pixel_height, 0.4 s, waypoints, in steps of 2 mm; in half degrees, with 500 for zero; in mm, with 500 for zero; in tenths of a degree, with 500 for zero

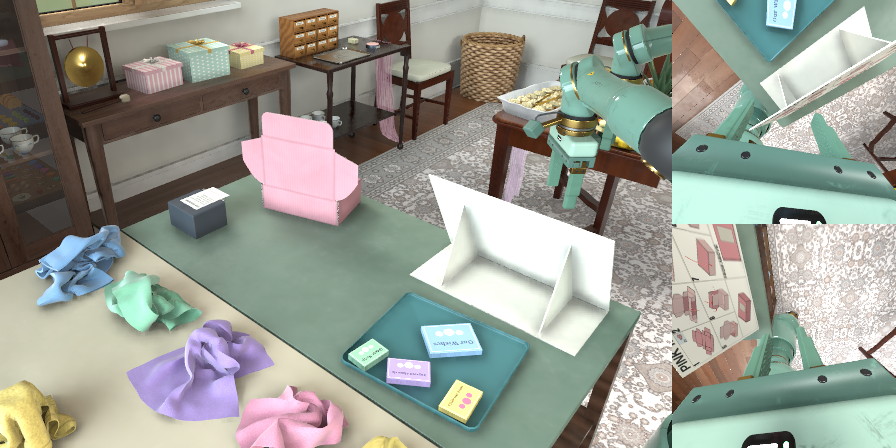R 616 499 1194, 1 100 1, 57 -1 82, 34. L 432 503 962, 1 100 0, 0 0 100, 80. Base. Camera 1625, 0 52 86, 100 -1 0

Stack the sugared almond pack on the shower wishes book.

R607140563 L560189561 B516568402
